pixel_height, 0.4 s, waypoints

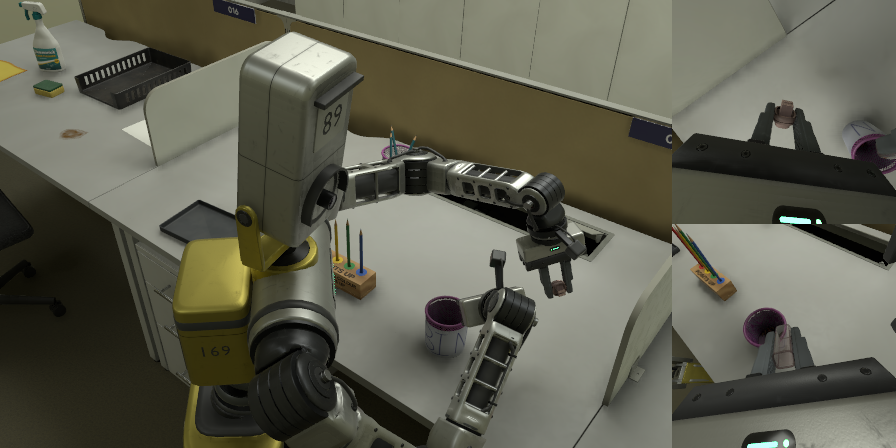R 239 886 936, -6 64 77, 98 -11 17, 21. L 390 867 952, 26 96 -12, -96 25 -12, 26. Base. Camera 1053, -2 59 80, 100 4 0

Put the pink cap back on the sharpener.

R528319171580511487491 L538290187537518499491 B500500500
